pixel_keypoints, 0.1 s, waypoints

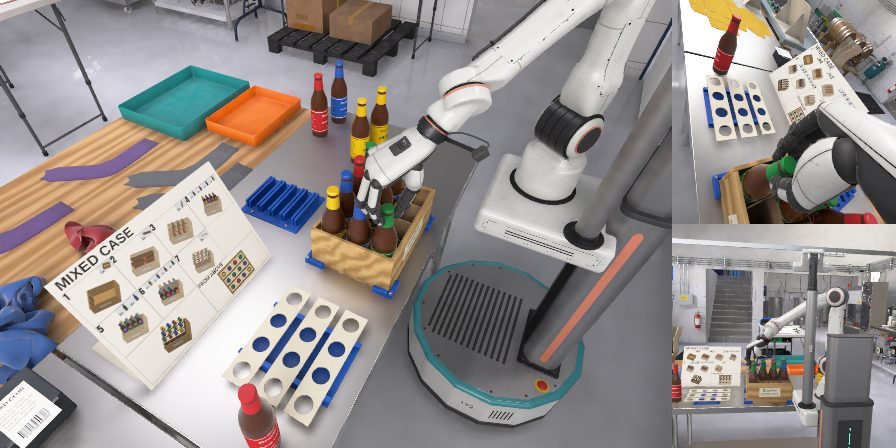R 116 -23 912, -1 70 72, -96 19 -20, 20, tips 20 46 176, 33 87 177, 9 88 178, -14 61 79, -31 60 72. Base. Camera 859, 0 -70 -71

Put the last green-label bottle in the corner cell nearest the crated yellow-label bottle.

R556423506556485503546488506t503530489i498485495m499484493r499500500l501499501 B500499500
